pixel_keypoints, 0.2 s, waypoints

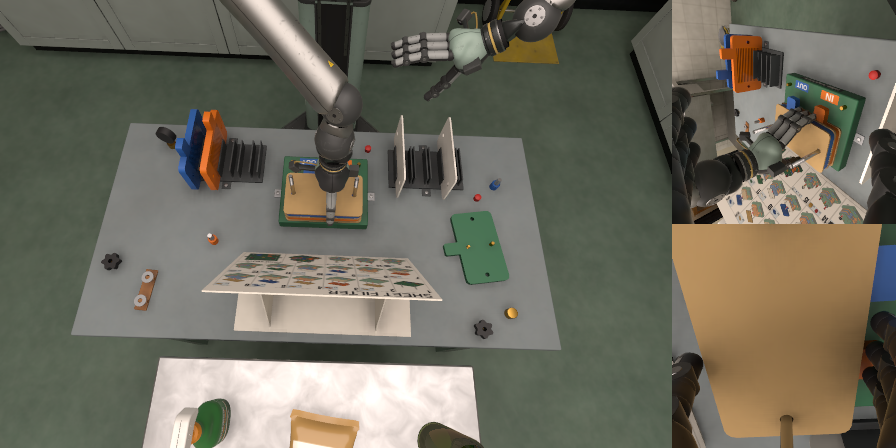R -13 -76 917, -5 36 93, 1 -93 37, 124, tips 0 -72 145, 23 70 147, 0 69 147, -23 70 146. L 172 -320 789, -79 20 57, 61 31 73, 126, tips 0 76 145, 23 -74 147, 0 -74 147, -23 -74 147. Base. Camera 906, 3 -37 -93

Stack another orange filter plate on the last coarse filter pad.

R496414491493489493494416491t500503499i500499500m500499500r500498500 L634238500t500499500i500500500m500501500r500501500 B499501500
